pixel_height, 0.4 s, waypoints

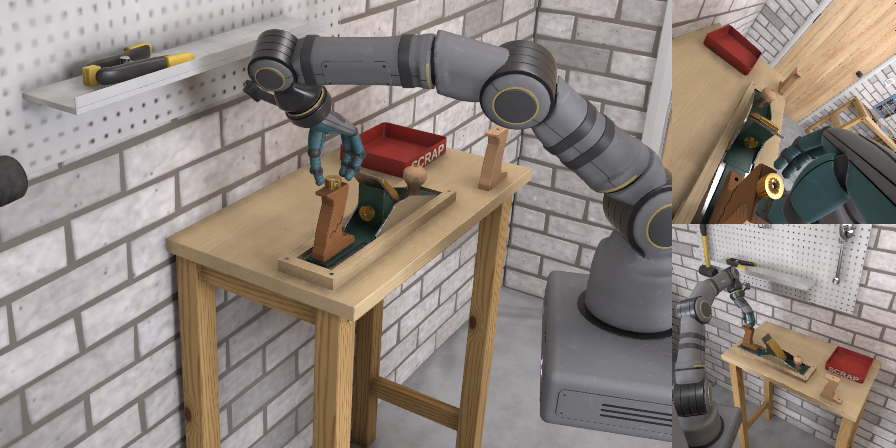R 10 521 1233, 0 100 0, 82 0 58, 33, tips 13 17 105, 20 62 105, 5 62 105. Base. Camera 669, 1 44 90, 100 -3 0

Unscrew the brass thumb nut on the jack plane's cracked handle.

R332178141500504500501t500500500i500500500m500500500
